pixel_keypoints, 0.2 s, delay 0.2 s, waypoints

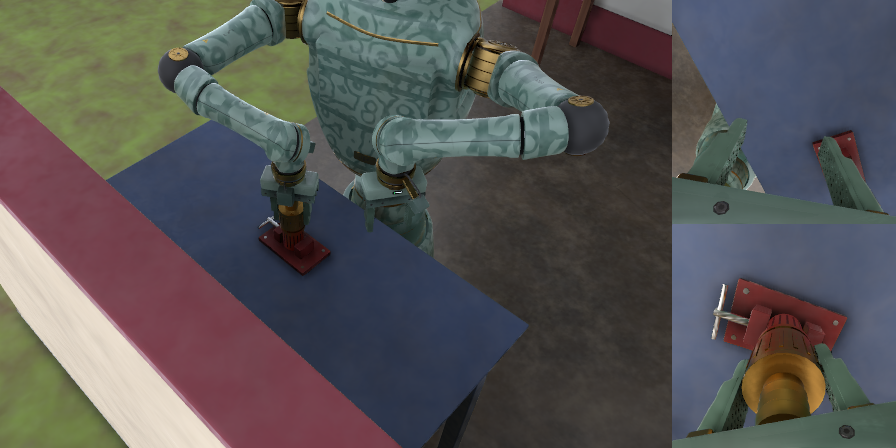R -95 -18 1333, -1 66 75, 98 15 -12, 55. L 102 -4 1191, -2 65 76, -98 15 -16, 66. Base. Camera 1099, 1 -66 -75

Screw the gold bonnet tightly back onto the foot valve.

R454426500444474507467496493 L557428501530500500573490500 B500500500
